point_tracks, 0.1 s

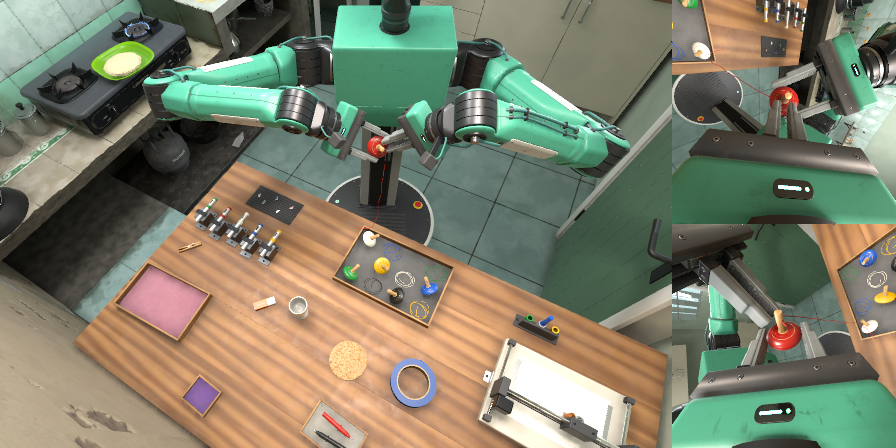R 94 -177 859, 83 24 50, -41 87 27, 48. L 119 -176 828, -61 7 79, -58 -72 -38, 10. Base. Camera 1035, -5 -52 -85
0: (332.4, 126.1, 0.799)
1: (383.0, 131.5, 0.850)
2: (369.7, 159.3, 0.868)
10: (433.5, 128.3, 0.733)
11: (385.5, 137.4, 0.822)
12: (392.6, 148.3, 0.833)
base: (0.000, 0.000, 0.000)

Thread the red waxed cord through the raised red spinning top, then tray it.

0: (331.9, 126.4, 0.799)
1: (381.6, 133.8, 0.851)
2: (370.2, 157.6, 0.867)
10: (430.3, 130.5, 0.717)
11: (386.1, 136.9, 0.814)
12: (392.9, 148.6, 0.824)
